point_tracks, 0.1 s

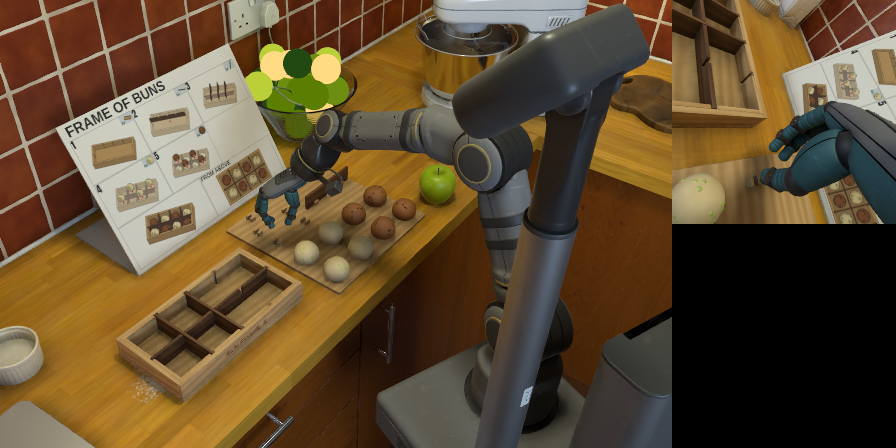R -104 -7 1334, -2 74 67, -100 2 -5, 17, tips 13 24 105, 21 54 105, 6 54 105. Base. Camera 927, 0 -77 -63
0: (276.0, 167.4, 1.254)
1: (288.5, 219.0, 1.335)
2: (268.3, 219.4, 1.333)
3: (0.013, 0.024, 0.105)
4: (0.021, 0.054, 0.105)
5: (0.006, 0.054, 0.105)
base: (0.000, 0.000, 0.000)

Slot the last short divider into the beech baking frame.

0: (290.6, 149.4, 1.296)
1: (302.1, 202.4, 1.372)
2: (283.1, 200.1, 1.377)
